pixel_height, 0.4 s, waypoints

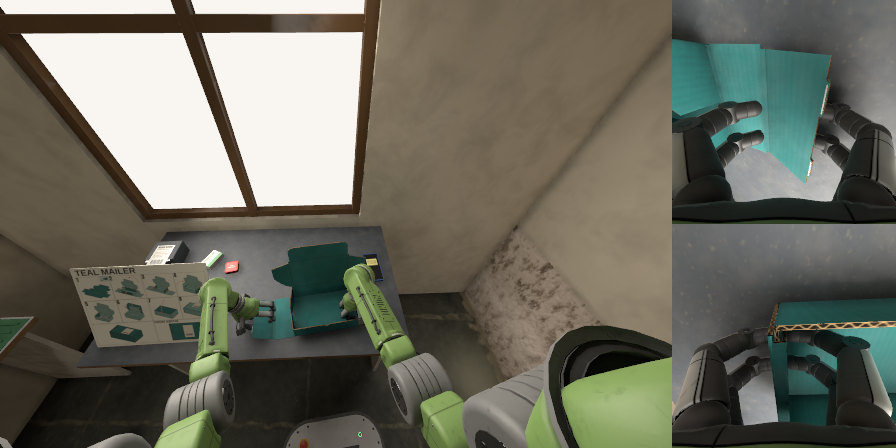R 72 852 370, 0 100 0, -99 0 -14, 4, tips 18 -12 129, 18 8 129, -18 9 130, -18 -12 129. L -268 851 346, 38 92 6, -91 38 -15, 44, tips 18 30 131, 18 -30 131, -18 -30 131, -18 30 131. Base. Camera 865, 0 70 71, 100 0 0

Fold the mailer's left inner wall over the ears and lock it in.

R353314005499500500496t500513492i500481487m500479486r500521487 L271314041504500474499t500500500m500500500r500499500 B500500500
